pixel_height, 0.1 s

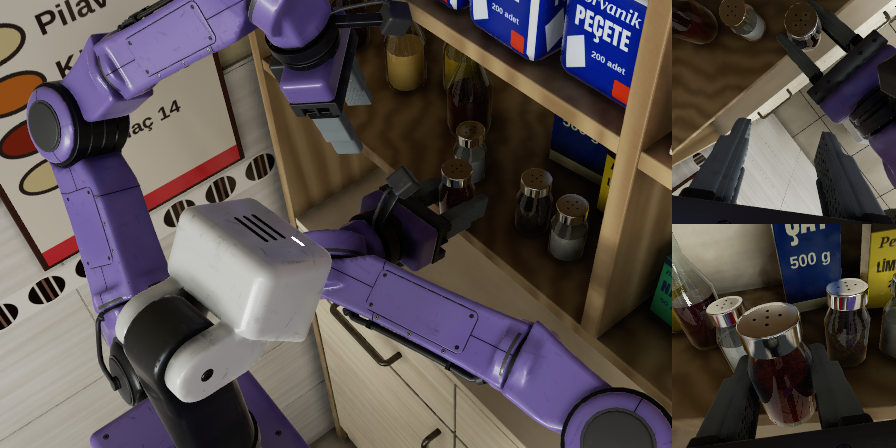R 72 728 668, 72 26 64, 67 0 -75, 41. L -45 594 669, 24 95 18, -21 23 -95, 52. Camera 777, -8 75 66, 99 10 0

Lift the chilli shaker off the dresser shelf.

R423222049500464500490 L357143170508570518500
